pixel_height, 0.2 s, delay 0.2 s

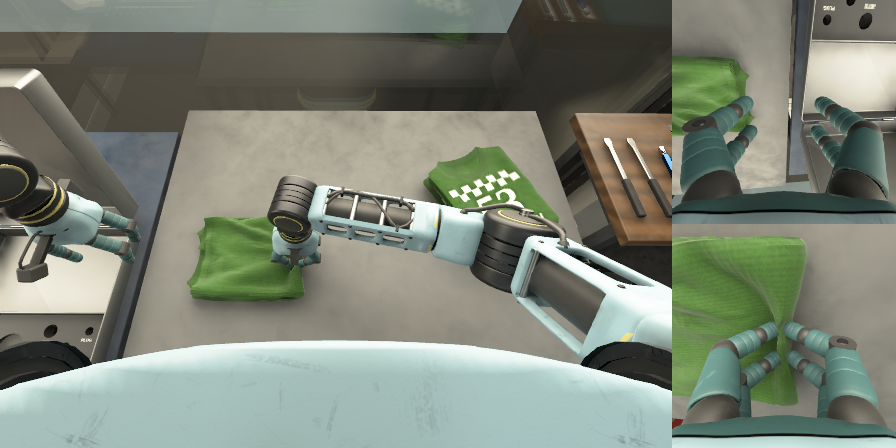R -82 640 237, -9 100 1, 100 9 1, 1, tips 19 -10 128, 19 7 127, -19 10 128, -19 -9 128. L -375 487 194, -8 100 0, -100 -8 0, 63, tips 19 40 131, 19 -40 131, -19 -40 131, -19 40 131. Base. Head 0 64. Camera 658, 0 90 43, 100 0 0

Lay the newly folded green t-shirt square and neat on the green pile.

R294254016500500500499t500524485i500467475m500464473r500536473 L103245171500500500501t500500500i500500500m500500500r500500500 B500500500
